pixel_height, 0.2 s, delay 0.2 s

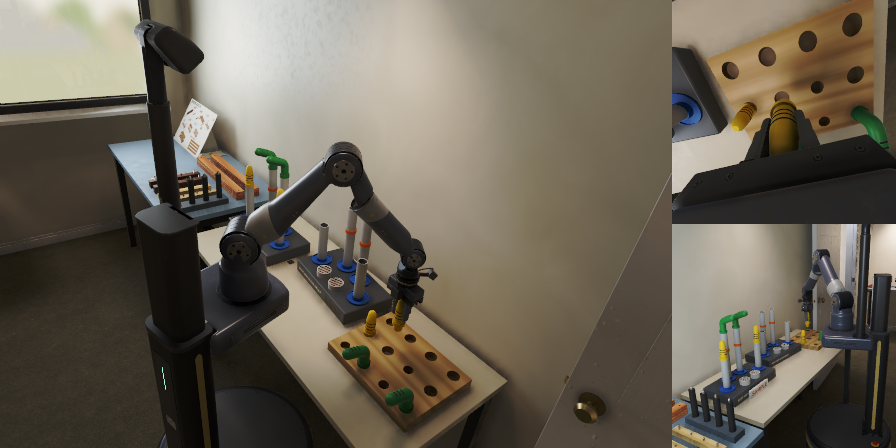R 273 890 1037, 0 100 -1, 58 -1 -82, 33. Base. Camera 1085, 4 49 87, 100 -8 0

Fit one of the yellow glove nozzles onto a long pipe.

R387284247501503501490 B500500500
